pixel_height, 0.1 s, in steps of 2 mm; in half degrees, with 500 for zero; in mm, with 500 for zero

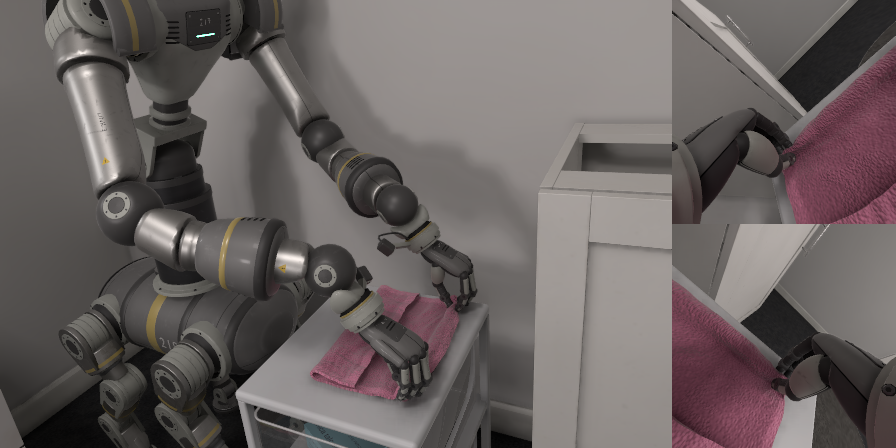R 44 514 637, 1 100 0, 87 -1 -49, 3, tips 13 32 104, 18 47 105, 3 48 105, -11 42 102, -24 43 92. L 150 514 841, 1 100 -1, -87 1 48, 1, tips 14 -34 103, 18 -48 104, 3 -47 105, -11 -44 103, -23 -46 92. Camera 1152, -4 37 93, 99 12 0

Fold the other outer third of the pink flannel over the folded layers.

R401373327500500500497t500502499i500498499m500498499r500501500l500501500 L447294327501500501499t500494497i500503499m500502499r500501500l500500500
